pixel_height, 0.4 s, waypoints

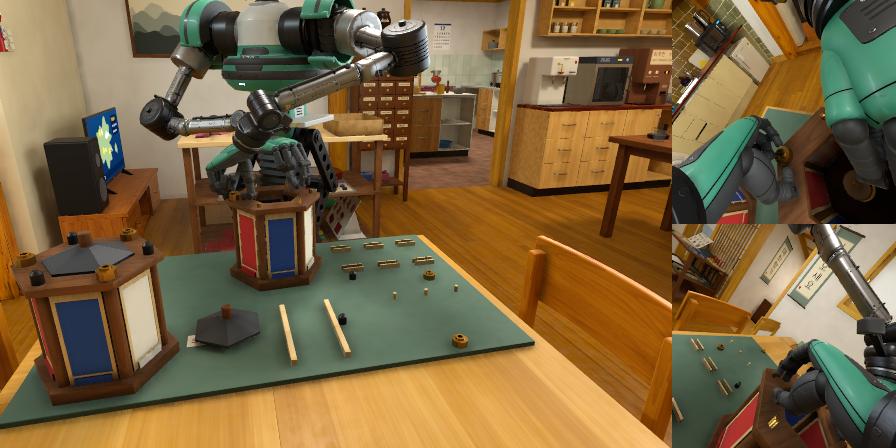R -85 253 993, 35 87 -36, 60 -50 -63, 15, tips 15 32 123, 24 62 125, 6 62 125, -10 40 66, -21 39 60. L -221 276 920, 2 100 -1, 90 -2 -44, 19, tips 17 -23 107, 17 -71 108, 7 -43 74, -10 -41 65, -22 -40 58. Base. Camera 468, 0 34 94, 100 0 0

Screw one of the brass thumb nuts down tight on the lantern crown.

R298184208502501502516t498484502i500500500m500500500r500499500l500500499 L234200192500428502501t500500500i500500500m500499500r500500500l501501501 B500500500
